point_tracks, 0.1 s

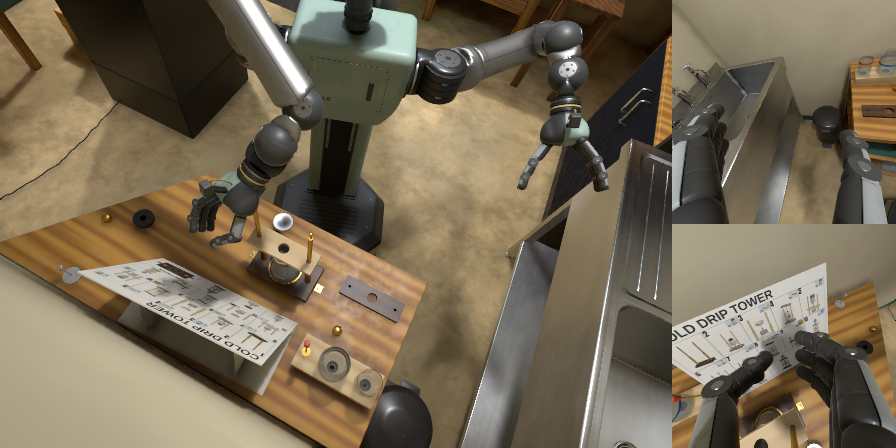R -253 18 771, -63 69 37, -63 -72 28, 25, tips 0 -22 145, 23 21 147, 0 21 147, -23 21 147. L 490 -89 836, -5 100 2, -92 -5 38, 126, tips 0 76 145, 23 -74 147, 0 -74 147, -23 -74 147. Base. Camera 1039, 9 -46 -89
0: (241.3, 189.0, 0.727)
1: (215.2, 240.2, 0.765)
2: (203.2, 224.0, 0.777)
3: (0.000, -0.022, 0.145)
4: (0.023, 0.021, 0.147)
5: (0.000, 0.021, 0.147)
6: (-0.023, 0.021, 0.147)
10: (563.1, 126.9, 0.833)
11: (522.7, 181.9, 0.864)
12: (599.6, 182.6, 0.809)
13: (0.000, 0.076, 0.145)
14: (0.023, -0.074, 0.147)
15: (0.000, -0.074, 0.147)
16: (-0.023, -0.074, 0.147)
base: (0.000, 0.000, 0.000)

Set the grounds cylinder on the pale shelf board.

0: (241.4, 189.1, 0.727)
1: (215.3, 240.2, 0.765)
2: (203.3, 224.0, 0.777)
5: (0.000, 0.020, 0.147)
6: (-0.023, 0.020, 0.147)
10: (563.2, 128.0, 0.832)
11: (522.0, 182.6, 0.862)
12: (598.9, 184.2, 0.808)
